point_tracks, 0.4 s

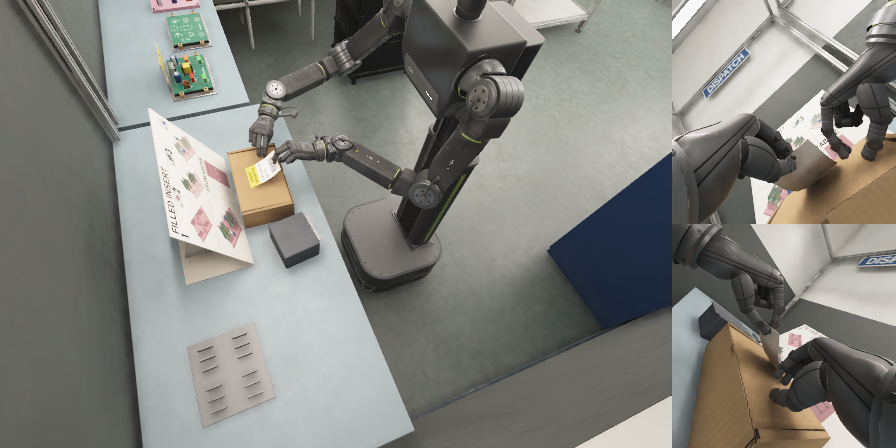R -231 -223 1138, -18 91 37, -11 35 -93, 11, tips 13 27 104, 20 52 105, 5 51 105, -8 34 55, -18 33 50. L -179 -192 1076, -84 47 27, 44 30 85, 0, tips 13 -34 104, 19 -43 105, 7 -42 105, -8 -35 47, -18 -35 43. Base. Camera 1839, 7 -50 -86
0: (266.2, 114.0, 1.094)
1: (263.7, 151.9, 1.153)
2: (260.7, 153.6, 1.124)
3: (0.013, 0.027, 0.104)
4: (0.020, 0.052, 0.105)
5: (0.005, 0.051, 0.105)
6: (-0.008, 0.034, 0.055)
7: (-0.018, 0.033, 0.050)
10: (307.9, 137.7, 1.044)
11: (277.2, 160.7, 1.084)
12: (273.3, 157.7, 1.068)
13: (0.013, -0.034, 0.104)
14: (0.019, -0.043, 0.105)
15: (0.007, -0.042, 0.105)
16: (-0.008, -0.035, 0.047)
17: (-0.018, -0.035, 0.043)
base: (0.000, 0.000, 0.000)

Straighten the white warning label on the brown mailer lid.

0: (266.2, 114.3, 1.095)
1: (264.0, 152.0, 1.157)
2: (260.4, 154.0, 1.122)
3: (0.013, 0.021, 0.105)
6: (-0.008, 0.034, 0.056)
7: (-0.018, 0.033, 0.051)
10: (304.9, 133.6, 1.026)
11: (273.7, 157.1, 1.067)
12: (269.7, 154.0, 1.050)
13: (0.015, -0.050, 0.097)
14: (0.018, -0.036, 0.102)
15: (0.005, -0.034, 0.101)
16: (-0.008, -0.035, 0.048)
17: (-0.018, -0.034, 0.043)
